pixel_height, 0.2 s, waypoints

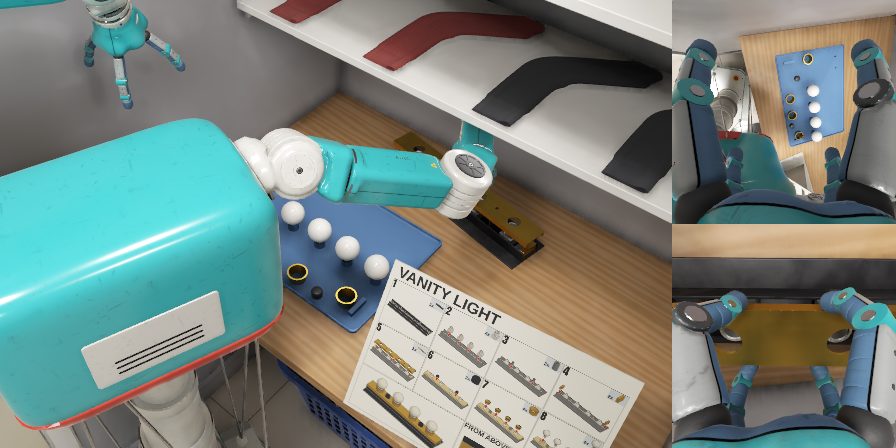R 314 1088 1135, 1 100 -1, 11 1 99, 80, tips 0 -48 123, 47 0 123, 0 46 123, -46 0 123. L -312 646 943, 0 93 37, 4 -37 93, 126, tips 0 73 123, 73 0 123, 0 -73 123, -73 0 123. Base. Camera 1157, 1 73 68, 100 -2 0

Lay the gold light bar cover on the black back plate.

R463183065500500501485t500518497i472500494m500473494r526500495 L133062510500500500500 B500500500
